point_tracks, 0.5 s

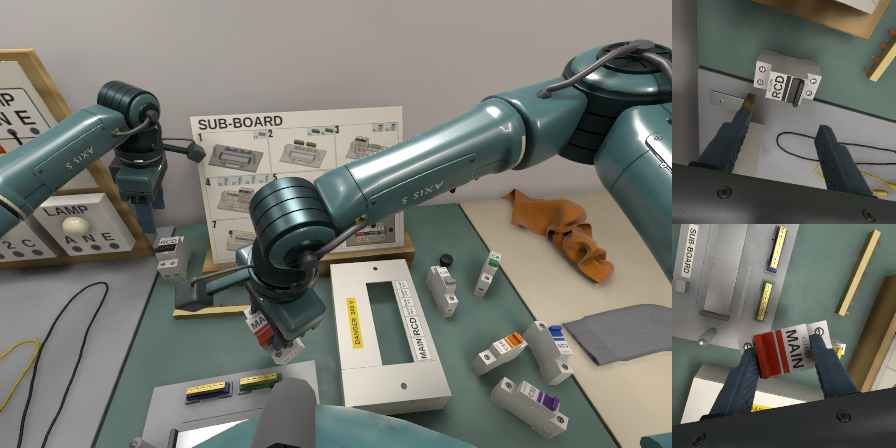R -89 133 407, -25 64 73, -61 -68 39, 47. L -349 -18 582, -22 74 63, 19 67 -72, 61. Base. Head -7 43. Camera 540, 0 -73 -68
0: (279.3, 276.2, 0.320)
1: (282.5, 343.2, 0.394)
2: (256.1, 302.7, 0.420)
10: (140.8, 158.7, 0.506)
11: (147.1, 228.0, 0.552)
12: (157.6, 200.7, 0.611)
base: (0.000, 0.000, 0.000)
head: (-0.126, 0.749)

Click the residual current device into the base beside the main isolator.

0: (183.0, 358.0, 0.291)
1: (169.6, 431.9, 0.341)
2: (177.8, 379.0, 0.381)
10: (141.5, 159.6, 0.507)
11: (147.5, 228.7, 0.554)
12: (157.9, 201.3, 0.612)
head: (-0.128, 0.749)
